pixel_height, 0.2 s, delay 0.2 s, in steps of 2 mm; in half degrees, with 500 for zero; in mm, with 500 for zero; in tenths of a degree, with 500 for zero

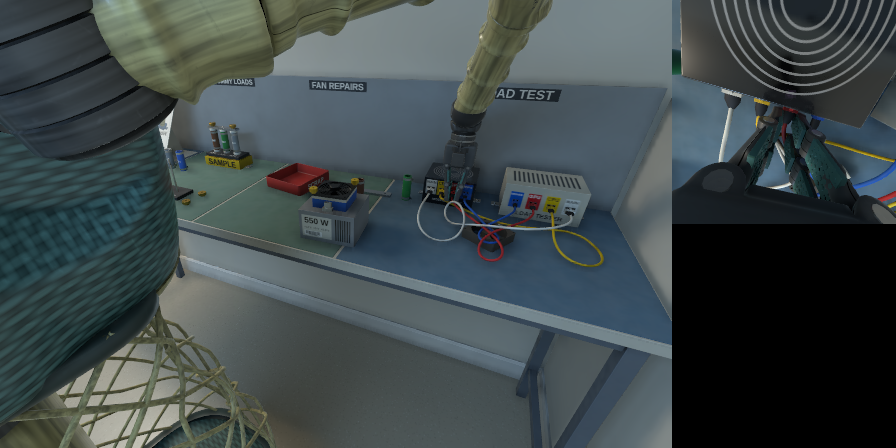R 334 406 867, -2 100 -4, 91 0 -42, 14. Base. Camera 1318, -1 50 86, 100 2 0

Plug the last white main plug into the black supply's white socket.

R452193455504500498486 B501500502
